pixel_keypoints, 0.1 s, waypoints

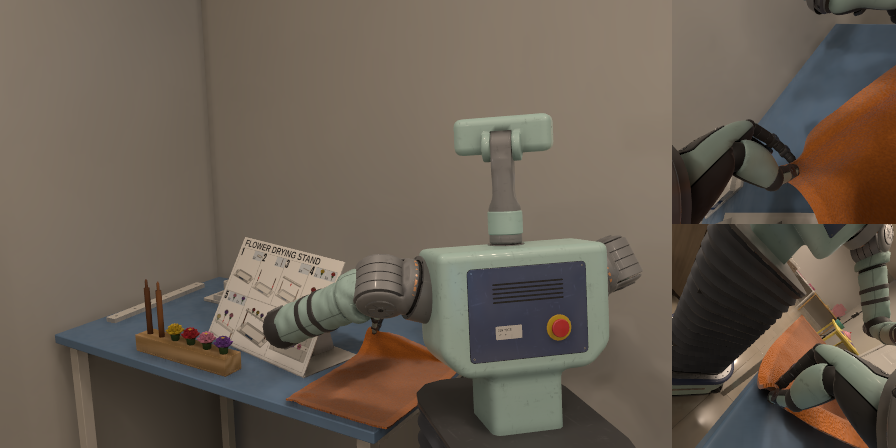R 290 340 1849, -3 99 12, -53 8 -84, 0, tips 13 30 105, 14 42 105, 5 36 60. L 102 277 1910, -13 93 33, -31 28 -91, 0, tips 14 -32 103, 18 -46 104, 6 -38 53. Base. Camera 746, -2 -98 -21

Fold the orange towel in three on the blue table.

R612620491611688491608691491t502525490i505478489m500500497 L545592498537655498539651498t500485493i499515493m500501501 B501500501
